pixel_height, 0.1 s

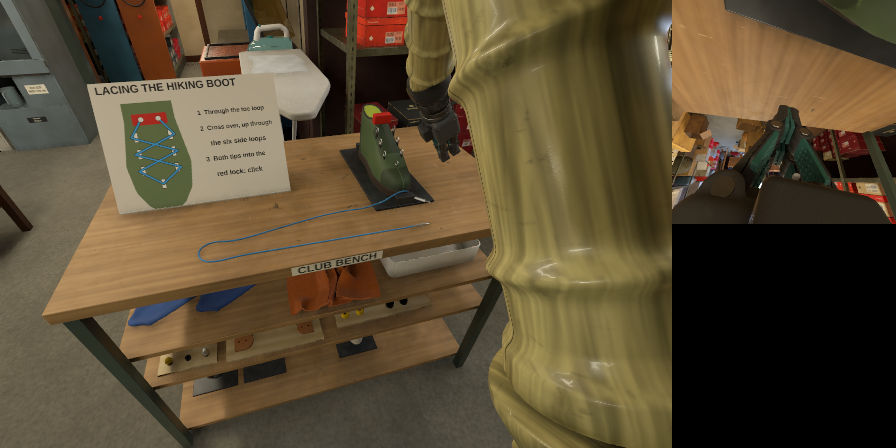R 295 374 753, 46 82 33, -32 -19 93, 0. Camera 470, 0 63 77, 100 0 0

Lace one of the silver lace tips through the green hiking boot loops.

R447152096499503501518
